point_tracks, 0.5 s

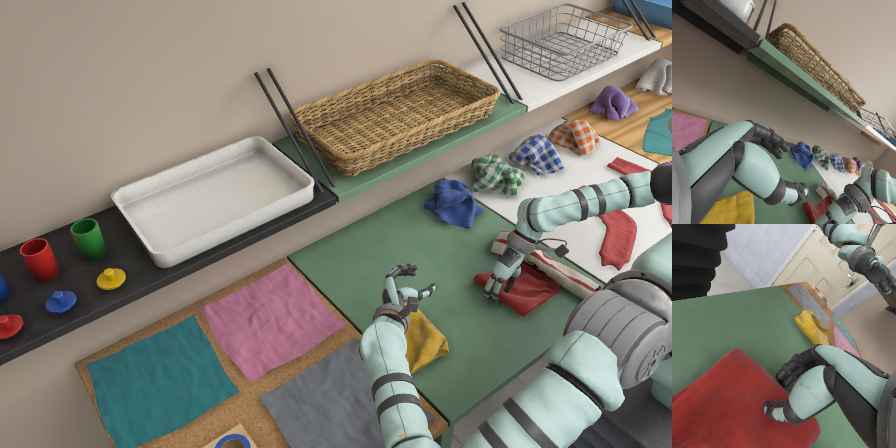R 380 159 1354, 4 76 65, -81 40 -42, 30, tips 12 18 104, 18 61 105, 4 61 106. L 166 106 1136, 81 -24 53, 57 52 -64, 45, tips 13 -11 104, 18 -68 105, 3 -68 105. Base. Camera 1028, -4 -76 -65
0: (507.8, 254.3, 1.276)
1: (507.6, 287.2, 1.364)
2: (492.5, 297.0, 1.343)
3: (0.012, 0.018, 0.104)
4: (0.018, 0.061, 0.105)
5: (0.004, 0.061, 0.106)
10: (372.2, 296.7, 1.073)
11: (431.8, 287.6, 1.116)
12: (409.7, 268.4, 1.157)
13: (0.013, -0.011, 0.104)
14: (0.018, -0.068, 0.105)
15: (0.003, -0.068, 0.105)
base: (0.000, 0.000, 0.000)

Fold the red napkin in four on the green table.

0: (507.9, 255.2, 1.277)
1: (507.7, 288.0, 1.366)
2: (492.5, 297.8, 1.345)
10: (372.0, 298.4, 1.072)
11: (431.7, 287.7, 1.114)
12: (409.2, 268.5, 1.156)
14: (0.018, -0.069, 0.105)
